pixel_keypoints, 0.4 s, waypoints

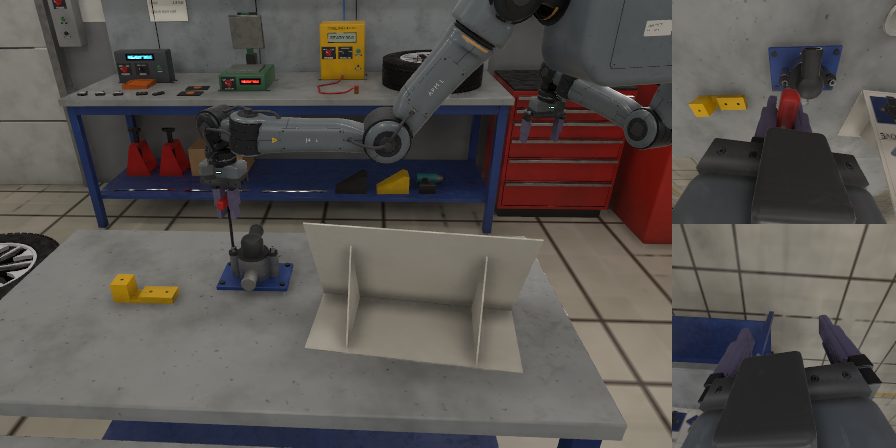R 635 -270 1580, -1 84 54, 98 -9 15, 94. L -247 -28 1163, 1 88 47, 96 12 -25, 22. Base. Camera 1554, -2 -88 -47

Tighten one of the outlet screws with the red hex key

R709314500 L386407500397479509388482491
